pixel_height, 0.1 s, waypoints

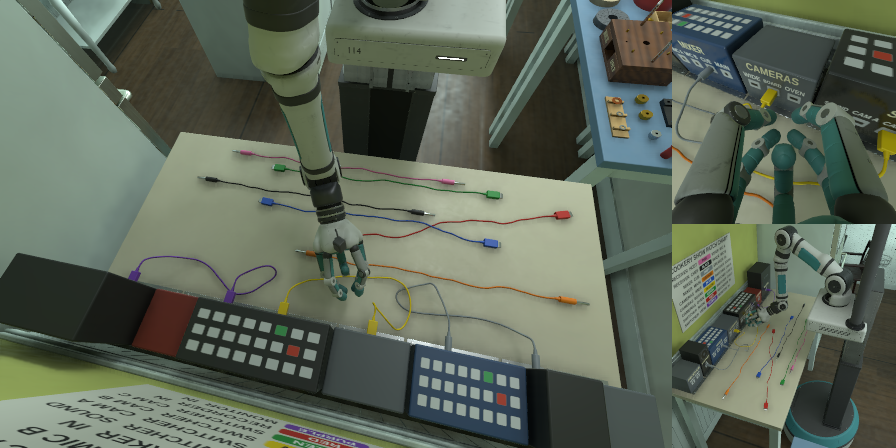R -17 643 142, 19 55 -81, -67 68 30, 25, tips 0 -28 146, 27 -9 147, 7 10 147, 12 -17 93, -12 -4 147. Base. Camera 735, -6 91 41, 100 7 0

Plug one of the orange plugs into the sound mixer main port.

R398286094503466501499t500500500i500500499m500500500r500500500l500500500 B500500500
